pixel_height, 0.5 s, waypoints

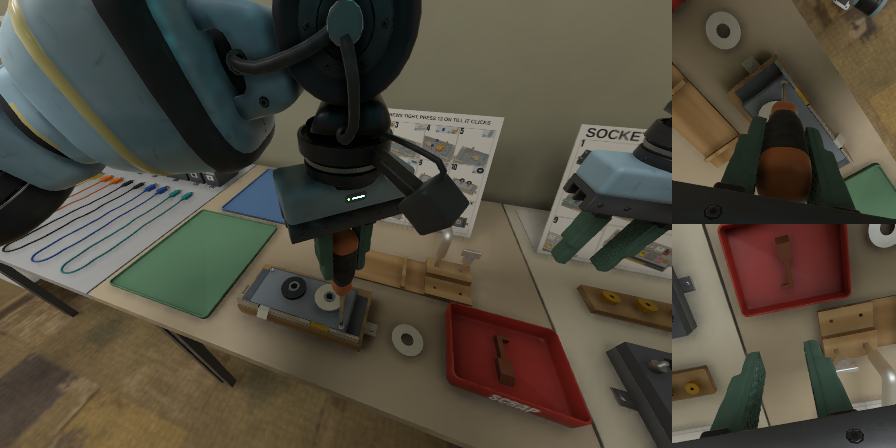R 308 210 186, 0 100 0, -96 0 29, 32. L 7 205 171, 1 100 1, -93 1 -38, 29. Base. Camera 419, 0 65 76, 100 0 0

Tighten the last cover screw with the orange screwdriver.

R583254208 L340262214499369499471
